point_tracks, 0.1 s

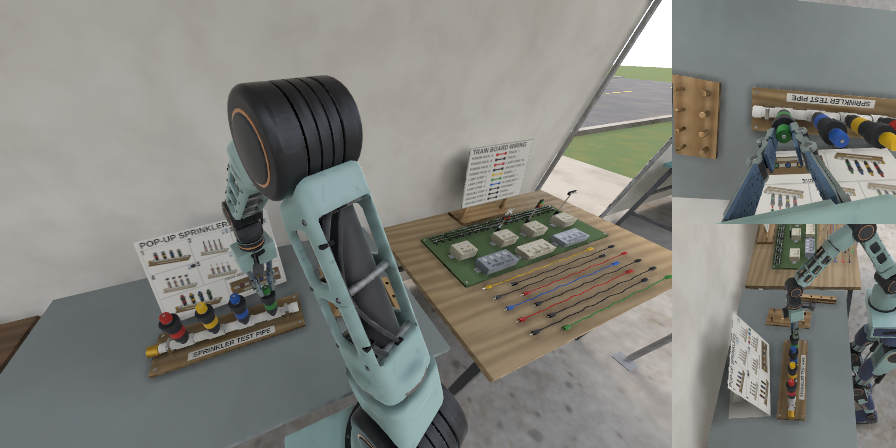R -214 190 677, -1 78 62, -77 39 -50, 24. Base. Camera 754, 0 -78 -62
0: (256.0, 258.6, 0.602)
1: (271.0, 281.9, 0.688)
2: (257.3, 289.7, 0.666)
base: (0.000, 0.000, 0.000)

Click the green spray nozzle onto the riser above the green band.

0: (255.9, 258.5, 0.602)
1: (269.5, 282.6, 0.686)
2: (258.7, 288.8, 0.668)
